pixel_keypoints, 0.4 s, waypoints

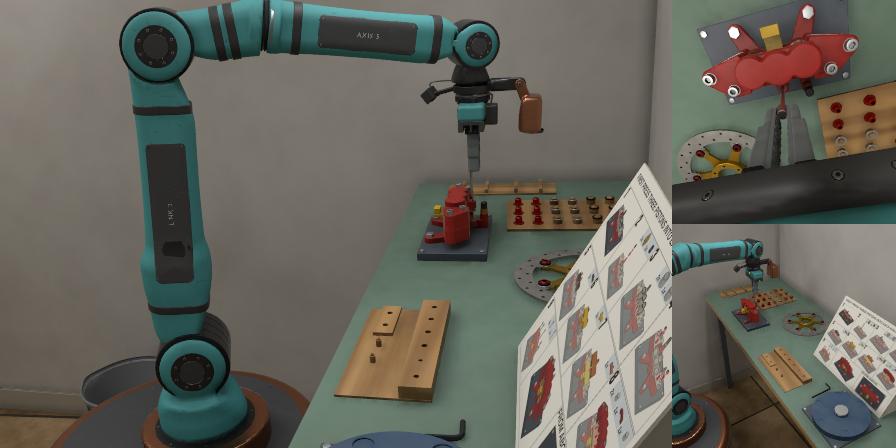R 263 -115 1341, 9 94 32, 25 -34 91, 8. Camera 505, -9 -94 -32

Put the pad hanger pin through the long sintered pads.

R635330504636425507637421502
